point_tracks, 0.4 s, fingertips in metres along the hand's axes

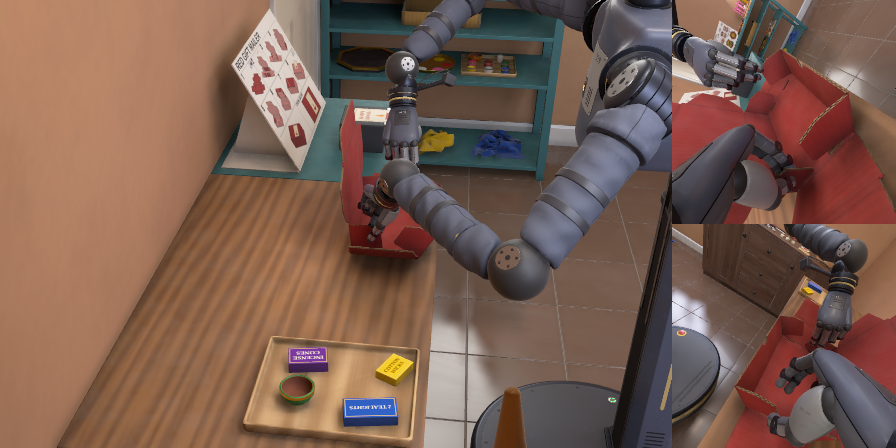R 167 -117 1902, 13 86 49, -16 51 -85, 32, tips 15 23 124, 23 70 125, 6 70 126, -10 40 66, -21 39 60. L 73 20 1755, -38 76 53, -18 50 -84, 0, tips 16 -40 123, 24 -51 124, 7 -51 125, -10 -43 56, -22 -42 51. Base. Camera 1763, 0 -86 -51
0: (407.0, 118.4, 1.843)
1: (413.1, 163.8, 1.924)
2: (411.2, 174.7, 1.881)
3 thumb: (0.015, 0.023, 0.124)
4 index: (0.023, 0.070, 0.125)
5 middle: (0.006, 0.070, 0.126)
6 ring: (-0.010, 0.040, 0.066)
7 little: (-0.021, 0.039, 0.060)
10: (396.4, 186.5, 1.691)
11: (370.8, 235.8, 1.747)
12: (372.3, 230.7, 1.763)
13 thumb: (0.016, -0.040, 0.123)
14 index: (0.024, -0.051, 0.124)
15 middle: (0.007, -0.051, 0.125)
16 ring: (-0.010, -0.043, 0.056)
17 little: (-0.022, -0.042, 0.051)
base: (0.000, 0.000, 0.000)

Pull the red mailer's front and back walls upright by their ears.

0: (406.0, 135.1, 1.862)
1: (412.2, 179.3, 1.943)
2: (410.3, 190.5, 1.900)
5 middle: (0.006, 0.070, 0.125)
10: (395.2, 187.6, 1.692)
11: (370.0, 237.3, 1.747)
12: (371.5, 232.0, 1.764)
13 thumb: (0.021, -0.079, 0.099)
14 index: (0.018, -0.033, 0.114)
15 middle: (0.004, -0.030, 0.111)
17 little: (-0.021, -0.041, 0.051)
